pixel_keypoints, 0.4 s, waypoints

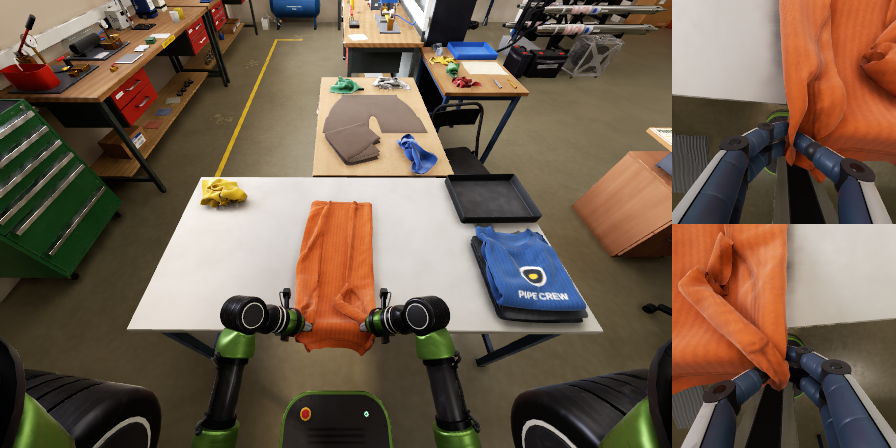R 116 300 730, -1 50 86, 100 1 1, 0, tips 0 -10 144, 12 3 146, -12 1 146. L -121 300 732, 1 50 86, 100 0 -1, 1, tips 0 16 144, 12 -1 146, -12 -1 146. Base. Head 0 52. Camera 867, 0 -62 -78

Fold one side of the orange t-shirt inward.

R550660447536668457547668457t500529483i500476486m500478487 L448660447456666457452666457t500472485i500523486m500521487 B500500500 E500500
